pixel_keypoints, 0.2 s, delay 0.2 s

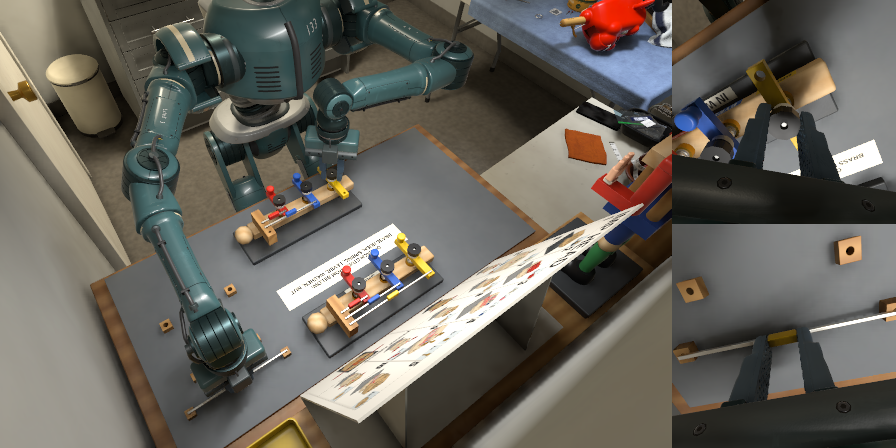R -174 281 779, -2 60 80, 82 -45 35, 25. L -10 -115 996, -2 60 80, 99 11 -6, 25. Base. Camera 1699, 2 -59 -80

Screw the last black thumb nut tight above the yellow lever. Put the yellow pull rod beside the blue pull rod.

R391697501398735507408726495 L495365500508427499482422500 B500500500
